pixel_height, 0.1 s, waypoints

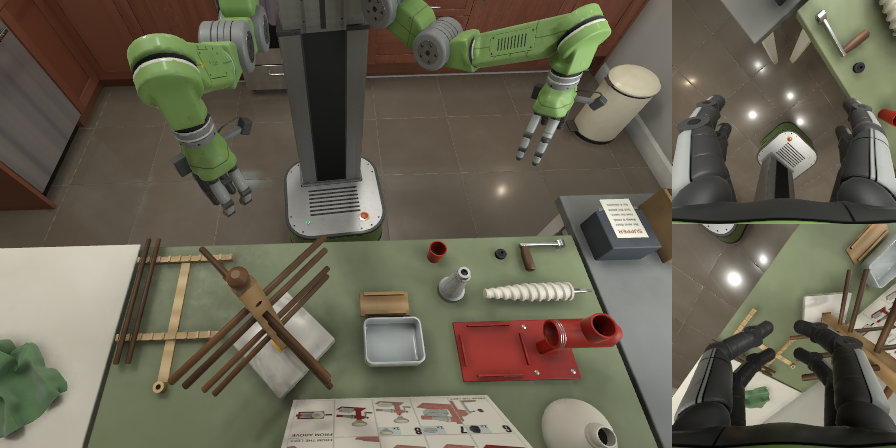R -213 539 370, 5 99 -11, 70 -11 -71, 22, tips 18 -19 147, 18 19 147, -18 19 147, -18 -19 146. L 485 644 607, 14 98 -14, -63 -2 -78, 126, tips 18 74 147, 18 -74 147, -18 -74 147, -18 74 147. Base. Camera 854, -2 86 50, 100 2 0

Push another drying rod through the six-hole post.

R195208287507489509500t500500500i500500500m500499500r500500500 L540138210500500500500 B500500500
